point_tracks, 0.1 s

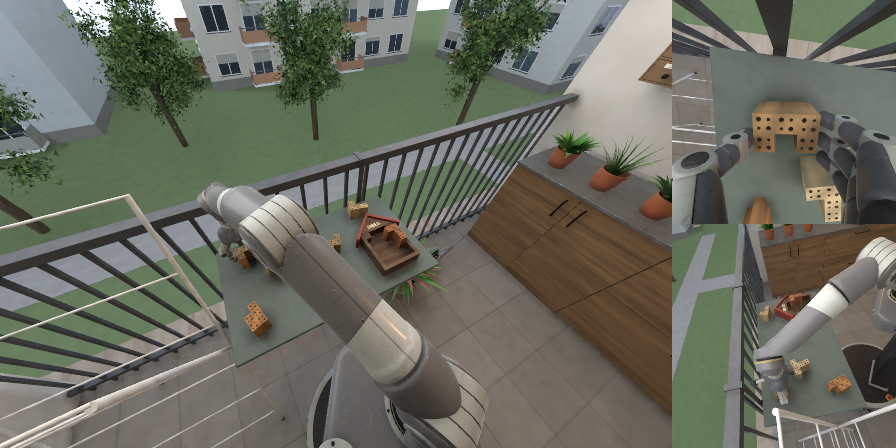R -346 109 871, 0 65 76, 86 -39 33, 77, tips 0 -49 177, 30 51 179, 0 52 178, -30 58 178. Base. Camera 806, 0 -65 -76
0: (235.5, 231.9, 0.780)
1: (233.4, 256.4, 0.855)
2: (258.2, 245.7, 0.887)
3: (0.000, -0.049, 0.177)
4: (0.030, 0.051, 0.179)
5: (0.000, 0.052, 0.178)
6: (-0.030, 0.058, 0.178)
base: (0.000, 0.000, 0.000)

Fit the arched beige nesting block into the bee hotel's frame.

0: (235.7, 231.9, 0.780)
1: (235.5, 255.6, 0.858)
2: (256.5, 246.5, 0.885)
3: (0.000, -0.028, 0.174)
4: (0.030, 0.038, 0.177)
5: (0.000, 0.039, 0.177)
